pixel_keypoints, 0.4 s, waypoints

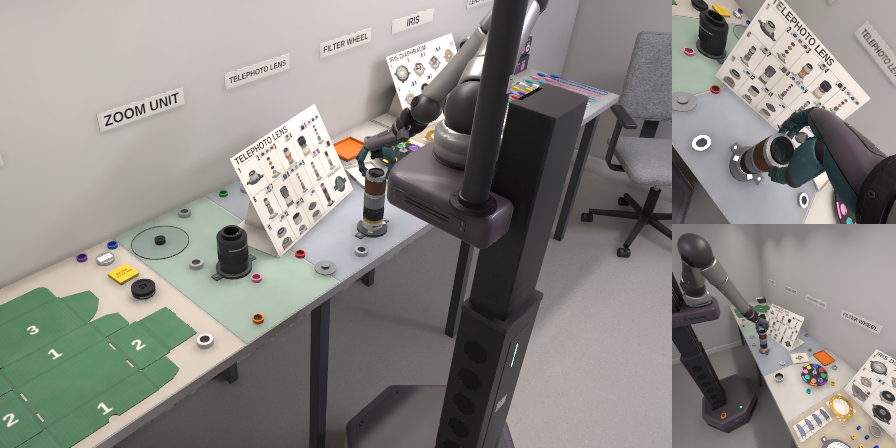R 111 -142 1729, -3 83 56, -94 -22 27, 51, tips 14 12 124, 23 78 125, 6 79 125, -10 42 56, -22 42 51. Base. Camera 1056, 3 -82 -57

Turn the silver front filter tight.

R542364500541429494537414508t502519498i500493499m501493498r500501499l500500500
